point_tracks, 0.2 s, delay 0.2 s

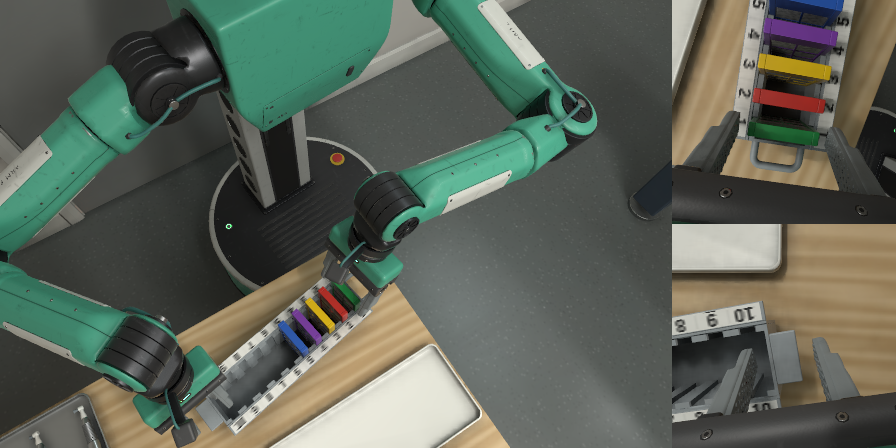R -192 286 778, 23 63 75, -74 61 -29, 50. L 16 105 833, -25 62 74, -67 -67 33, 76. Camera 892, 0 -44 -90
0: (171.3, 380.7, 0.689)
1: (226.6, 396.1, 0.788)
2: (189.0, 429.1, 0.768)
10: (367.3, 244.5, 0.743)
11: (325.4, 267.5, 0.848)
12: (365.5, 309.5, 0.817)

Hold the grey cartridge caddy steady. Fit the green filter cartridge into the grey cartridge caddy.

0: (173.2, 381.8, 0.697)
1: (227.7, 397.1, 0.797)
2: (190.5, 429.7, 0.777)
10: (366.9, 247.6, 0.753)
11: (325.5, 270.0, 0.858)
12: (365.1, 311.6, 0.827)
